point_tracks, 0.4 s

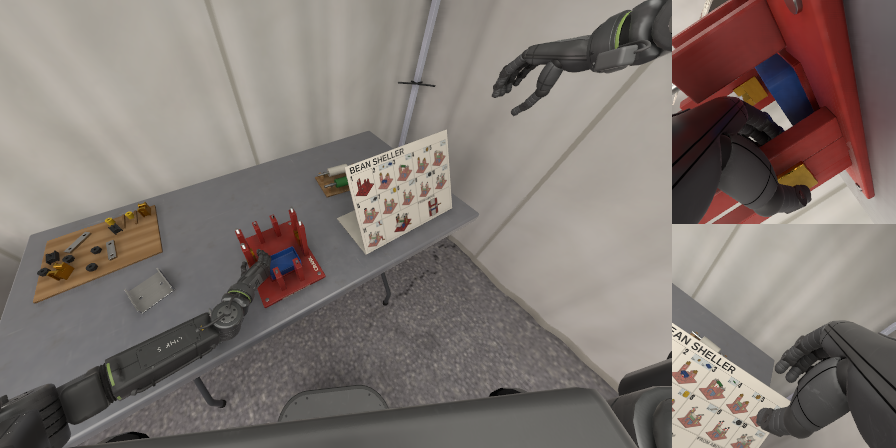R 314 -226 418, -13 41 90, -40 -85 33, 35, tips 12 15 105, 18 63 105, 3 63 105, -11 64 102, -23 65 92. L -249 112 693, -49 -48 73, -87 35 -35, 35, tips 12 -14 104, 17 -63 105, 3 -62 105, -10 -62 102, -23 -63 92. Base. Camera 1407, 0 -64 -77
0: (579.1, 18.8, 0.310)
1: (517.6, 109.3, 0.409)
2: (497.8, 88.7, 0.427)
3: (0.012, 0.015, 0.105)
4: (0.018, 0.063, 0.105)
5: (0.003, 0.063, 0.105)
6: (-0.011, 0.064, 0.102)
7: (-0.023, 0.065, 0.092)
10: (262.5, 287.4, 0.606)
11: (243.0, 264.0, 0.684)
12: (261.3, 256.5, 0.703)
13: (0.012, -0.014, 0.104)
14: (0.017, -0.063, 0.105)
15: (0.003, -0.062, 0.105)
16: (-0.010, -0.062, 0.102)
17: (-0.023, -0.063, 0.092)
base: (0.000, 0.000, 0.000)

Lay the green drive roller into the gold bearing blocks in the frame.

0: (578.7, 18.7, 0.310)
1: (517.4, 109.2, 0.409)
2: (497.6, 88.7, 0.428)
7: (-0.023, 0.066, 0.092)
10: (260.0, 283.4, 0.578)
11: (240.0, 259.4, 0.656)
12: (259.1, 251.7, 0.675)
13: (0.013, -0.015, 0.104)
15: (0.003, -0.063, 0.105)
16: (-0.010, -0.063, 0.102)
17: (-0.023, -0.066, 0.092)
